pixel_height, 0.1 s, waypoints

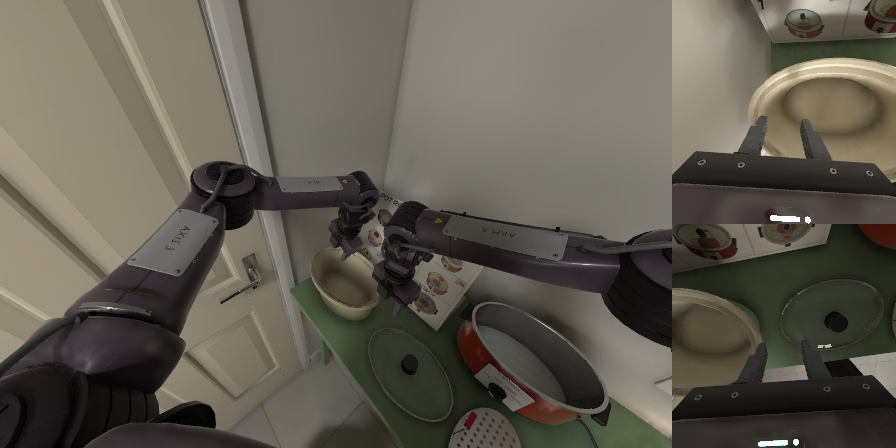R 142 547 324, 0 100 0, 57 0 -82, 44. L 11 547 517, -17 95 26, 53 31 -79, 44. Base. Head 22 39. Camera 716, 0 64 77, 100 0 0

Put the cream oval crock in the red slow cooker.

R389303170501498500500 L339250170500500499500 B526506538
